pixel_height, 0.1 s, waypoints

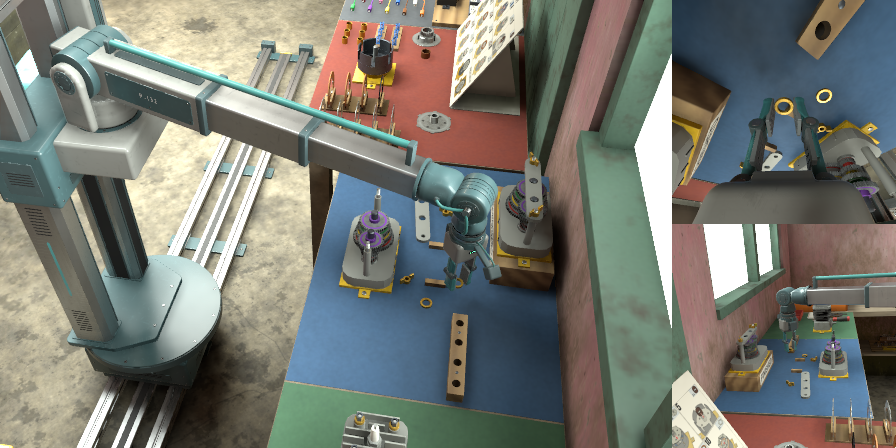R 248 1079 896, 0 100 0, -90 0 -44, 24. Camera 1134, 0 72 70, 100 0 0

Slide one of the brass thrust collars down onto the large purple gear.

R419234121500500499487
